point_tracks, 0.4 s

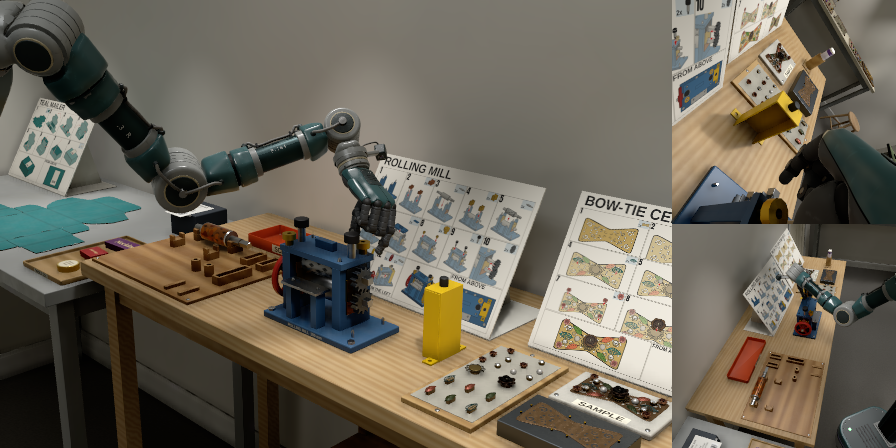R 61 36 1538, -18 98 10, 71 20 -68, 28, tips 12 16 125, 15 73 126, 6 43 74, -10 40 66, -22 39 60. Base. Camera 648, 0 -96 -29
0: (379.7, 178.8, 1.525)
1: (358.5, 239.9, 1.554)
2: (377.3, 245.4, 1.521)
3: (0.012, 0.016, 0.125)
4: (0.015, 0.073, 0.126)
5: (0.006, 0.043, 0.074)
6: (-0.010, 0.040, 0.066)
7: (-0.022, 0.039, 0.060)
base: (0.000, 0.000, 0.000)

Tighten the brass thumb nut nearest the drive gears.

0: (373.6, 177.1, 1.534)
1: (354.4, 238.5, 1.558)
2: (370.8, 243.0, 1.532)
3: (0.018, 0.023, 0.124)
4: (0.015, 0.072, 0.125)
6: (-0.010, 0.040, 0.065)
7: (-0.021, 0.039, 0.060)
